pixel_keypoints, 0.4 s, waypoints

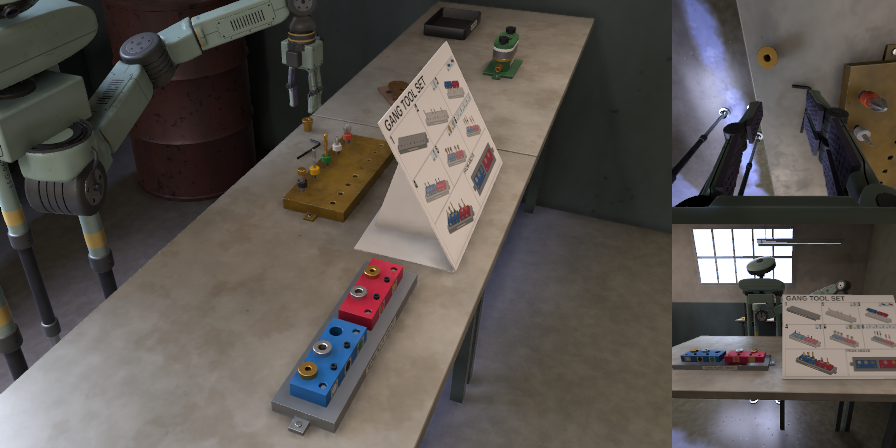R -77 -298 1613, 1 83 56, 87 27 -41, 46. Base. Camera 767, -1 -83 -56

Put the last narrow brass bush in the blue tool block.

R469258541458323538482329541 B500500500
